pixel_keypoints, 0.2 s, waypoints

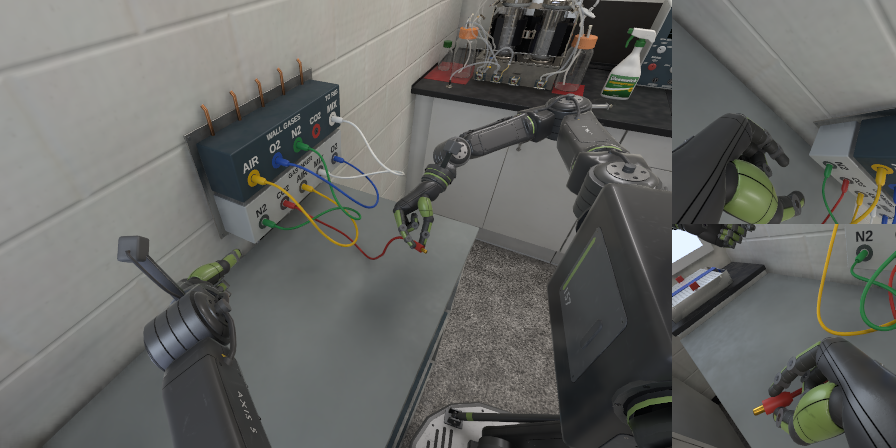R 171 40 735, 8 97 -22, -99 11 13, 0, tips 9 37 123, 24 56 125, 7 45 63, -10 42 56, -22 42 51. L -180 60 561, 29 -42 86, 77 -43 -47, 17, tips 15 -24 124, 15 -69 125, 7 -43 74, -10 -40 66, -21 -39 59. Base. Camera 694, -4 -75 -66

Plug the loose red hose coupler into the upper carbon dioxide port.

R575425510582503502572504506t508519493i496482492m500500500r500500500l500500500 L338623500t500500500i499500500m500500500r500500499l500500500 B500500500
